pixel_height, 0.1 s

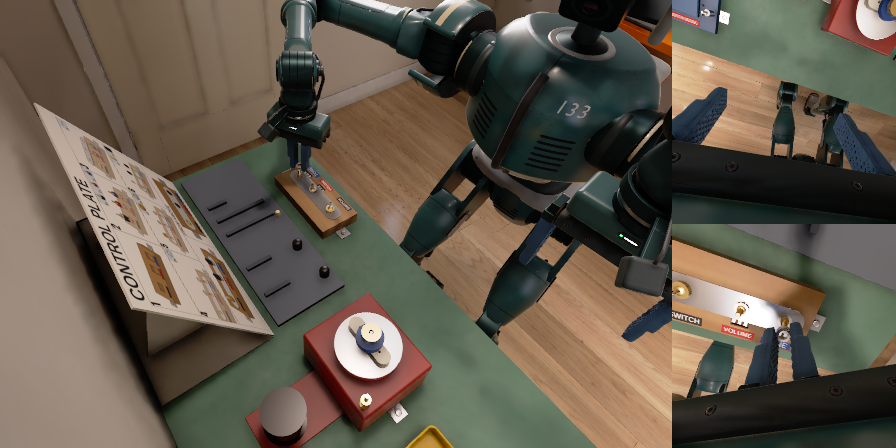R -47 609 647, 0 100 0, -93 0 38, 14. L 276 383 230, 0 100 0, -67 0 74, 110. Base. Camera 678, 4 78 63, 100 -5 0

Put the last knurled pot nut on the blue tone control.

R299163066500500500486 L579287295
